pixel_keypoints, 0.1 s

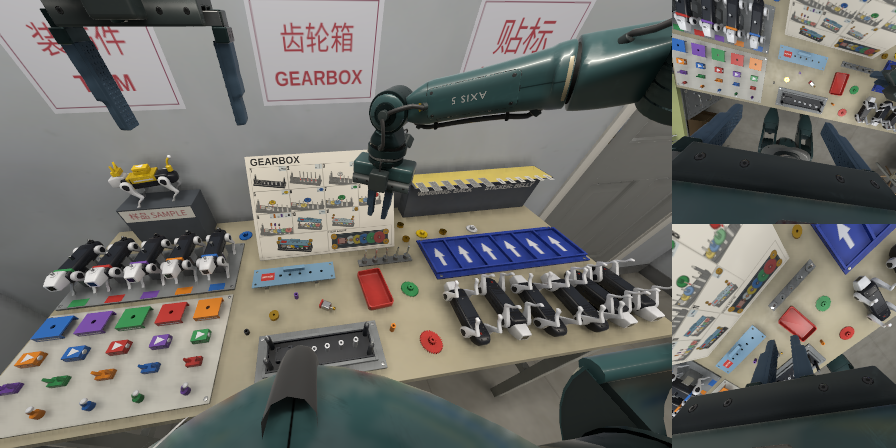R 93 -29 500, 1 75 66, 91 27 -32, 20. L -169 -122 249, 0 74 67, 99 -9 10, 110. Base. Head -8 42. Camera 537, 0 -74 -67

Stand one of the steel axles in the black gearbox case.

R540438618527497602541505600 L275110498 B500500500 E500499
